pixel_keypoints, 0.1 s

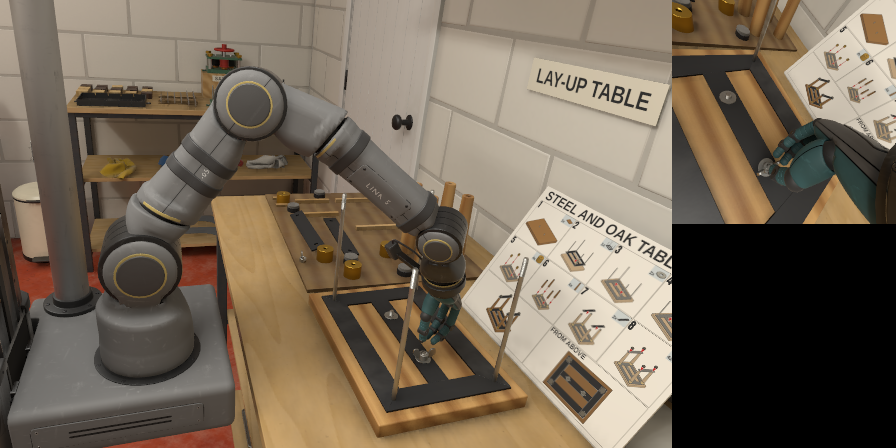R 152 187 848, -36 89 27, 73 9 68, 9, tips 13 30 103, 20 52 104, 5 52 104. Base. Camera 571, 9 -91 -40

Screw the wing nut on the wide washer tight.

R608566518588673492589663508t499497501i500502501m500501500
